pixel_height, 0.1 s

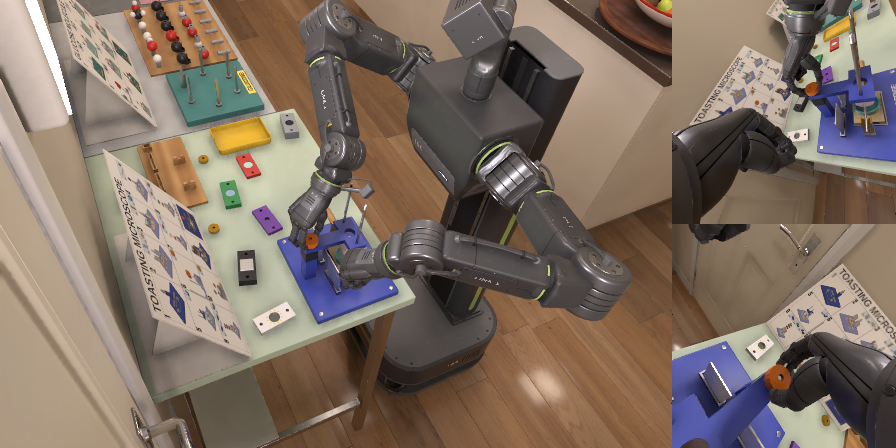R 4 902 719, 1 100 1, -70 1 -71, 26, tips 11 20 104, 20 59 105, 5 58 105, -8 33 50, -18 34 45. L 95 844 575, 0 100 0, 92 0 -39, 0, tips 12 -35 104, 20 -42 105, 5 -42 105, -8 -35 51, -18 -34 46. Base. Camera 1046, 5 76 64, 100 -6 0

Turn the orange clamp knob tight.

R309238145500565502485t506517496i499491498m500491497r500500499l500501499 L357282202t500496499i499503499m500501499r500500500l500500500 B500500500
